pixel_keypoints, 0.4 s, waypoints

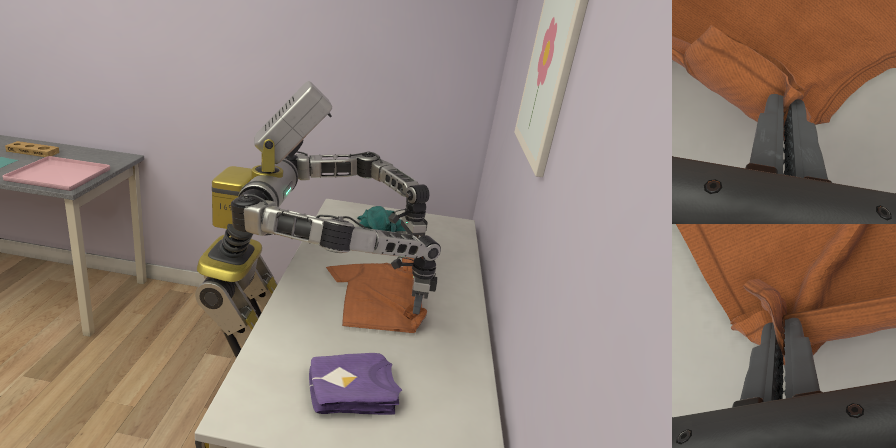R 247 260 1649, -9 91 41, 18 -39 90, 4. L 254 91 1859, -8 91 42, -23 -42 88, 4. Base. Camera 1735, 8 -91 -41

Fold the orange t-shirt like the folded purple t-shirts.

R583578502577631504577626499 L565504507559546509562553505
